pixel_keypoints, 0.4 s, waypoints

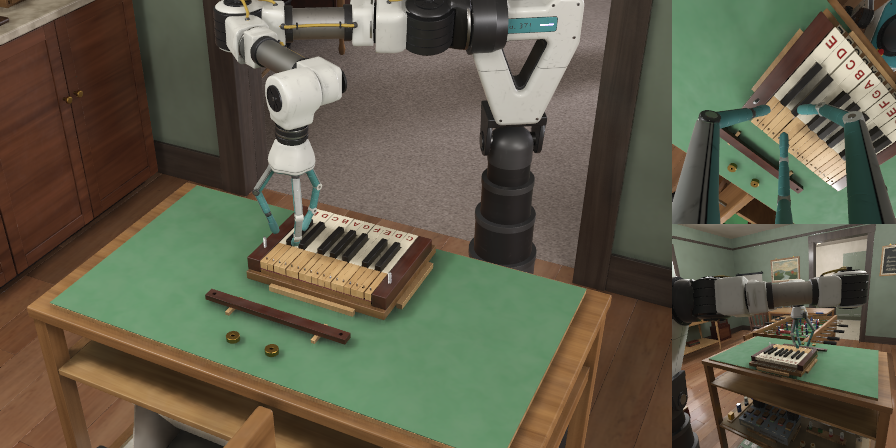R -85 14 1763, -3 82 57, 96 18 -21, 48, tips 0 -31 199, 26 15 199, -26 15 200. Base. Camera 1072, -3 -84 -54

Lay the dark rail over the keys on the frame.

R447456467428544457467535476t500500500i500500500m500500500 B500500500
